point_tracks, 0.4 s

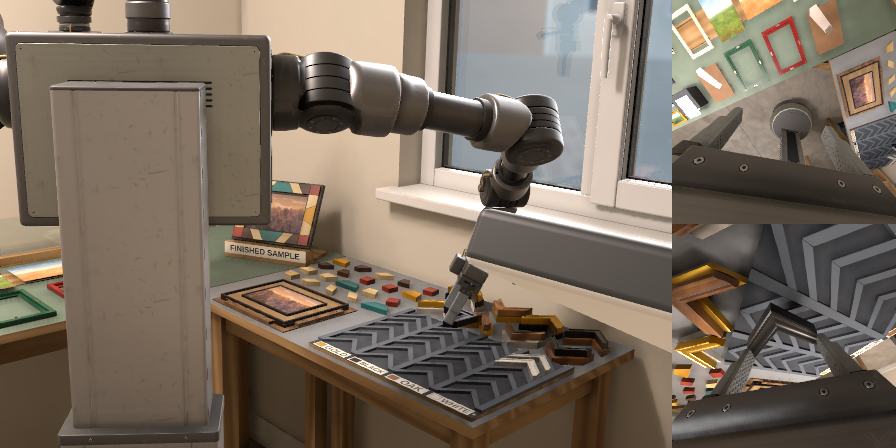R 240 180 1644, -44 86 27, -15 23 -96, 87. L -551 -288 1676, -2 97 23, 100 0 8, 110. Base. Camera 619, 2 -97 -23
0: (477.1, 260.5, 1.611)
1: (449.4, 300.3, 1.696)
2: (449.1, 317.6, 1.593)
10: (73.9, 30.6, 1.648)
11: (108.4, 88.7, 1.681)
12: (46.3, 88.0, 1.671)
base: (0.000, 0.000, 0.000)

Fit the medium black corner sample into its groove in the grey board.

0: (446.5, 263.0, 1.606)
1: (410.1, 310.7, 1.642)
2: (440.7, 324.8, 1.564)
10: (73.9, 30.6, 1.648)
11: (108.4, 88.6, 1.681)
12: (46.3, 88.0, 1.671)
